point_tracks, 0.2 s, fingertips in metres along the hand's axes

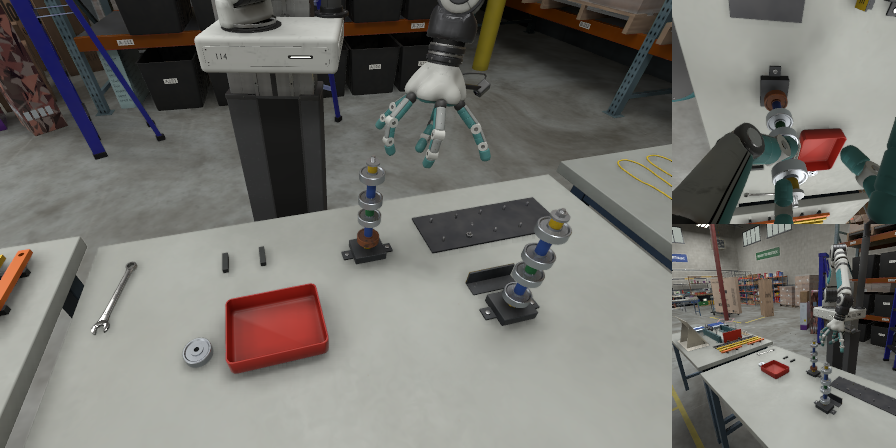R 160 -143 663, -14 86 49, -57 34 -75, 68, tips 0 5 138, 110 -36 130, 36 49 147, -36 49 147, -110 -36 130. Base. Camera 575, -1 -74 -67
0: (437.3, 80.8, 0.604)
1: (427.9, 143.9, 0.696)
2: (409.9, 152.2, 0.629)
3 thumb: (0.000, 0.005, 0.138)
4 index: (0.110, -0.036, 0.130)
5 middle: (0.036, 0.049, 0.147)
6 ring: (-0.036, 0.049, 0.147)
7 little: (-0.110, -0.036, 0.130)
base: (0.000, 0.000, 0.000)

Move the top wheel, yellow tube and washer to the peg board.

0: (433.3, 78.4, 0.597)
1: (424.6, 143.2, 0.688)
2: (396.8, 146.9, 0.630)
3 thumb: (0.000, 0.004, 0.138)
4 index: (0.111, -0.036, 0.129)
6 ring: (-0.036, 0.049, 0.146)
7 little: (-0.111, -0.036, 0.129)
